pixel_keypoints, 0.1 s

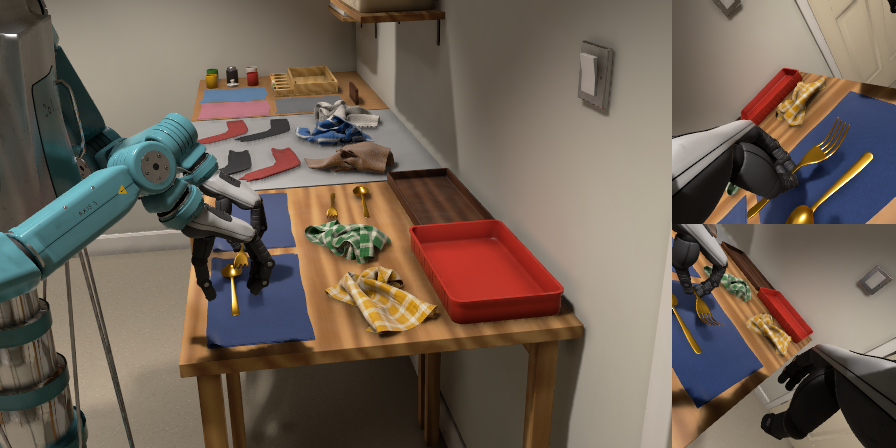R -148 90 1072, 4 93 37, 92 -17 35, 46, tips 15 16 124, 21 77 125, 4 77 125. L -166 36 1334, 3 93 37, -100 7 -7, 2, tips 15 -38 124, 21 -54 125, 4 -55 125. Base. Camera 603, -3 -93 -37

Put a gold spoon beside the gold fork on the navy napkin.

R387486498371611497419595499t500500500i500500500m500501500 L398451482399548482409548482t502482493i499512495m500506497 B500500500
